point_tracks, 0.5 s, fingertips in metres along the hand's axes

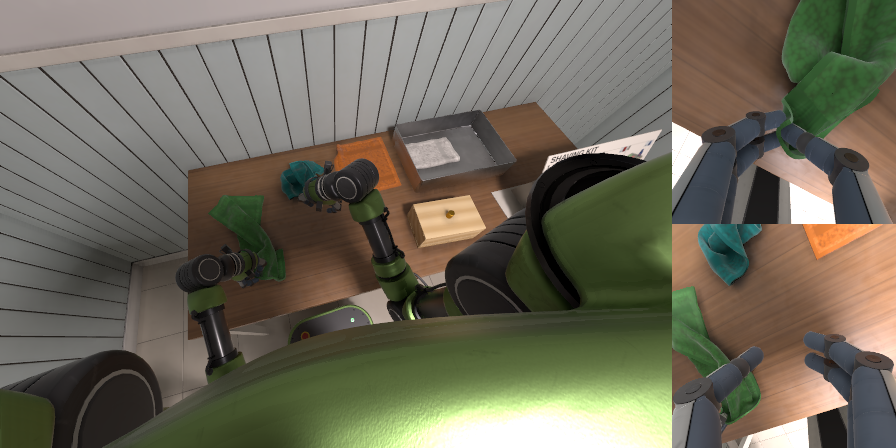R -46 -57 715, -8 19 98, 99 14 5, 39, tips 0 -29 145, 12 27 147, -12 28 147. L -254 162 763, 0 43 90, 71 -64 30, 0, tips 0 5 142, 12 -7 145, -12 -7 145. Base. Camera 835, 0 -43 -90
0: (320.4, 190.8, 0.598)
1: (309.6, 202.5, 0.714)
2: (329.5, 205.3, 0.717)
3 thumb: (0.000, -0.029, 0.145)
4 index: (0.012, 0.027, 0.147)
5 middle: (-0.012, 0.028, 0.147)
10: (241.4, 263.7, 0.654)
11: (257.2, 272.0, 0.766)
12: (252.1, 276.5, 0.760)
13 thumb: (0.000, 0.005, 0.142)
14 index: (0.012, -0.007, 0.145)
15 middle: (-0.012, -0.007, 0.145)
base: (0.000, 0.000, 0.000)

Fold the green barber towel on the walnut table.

0: (320.4, 190.9, 0.598)
1: (309.6, 202.5, 0.714)
2: (329.4, 205.3, 0.717)
3 thumb: (0.000, -0.028, 0.145)
4 index: (0.012, 0.028, 0.147)
5 middle: (-0.012, 0.027, 0.147)
10: (245.6, 271.2, 0.675)
11: (260.5, 278.4, 0.786)
12: (255.4, 282.6, 0.780)
13 thumb: (0.000, -0.007, 0.136)
14 index: (0.012, 0.004, 0.140)
15 middle: (-0.012, 0.004, 0.140)
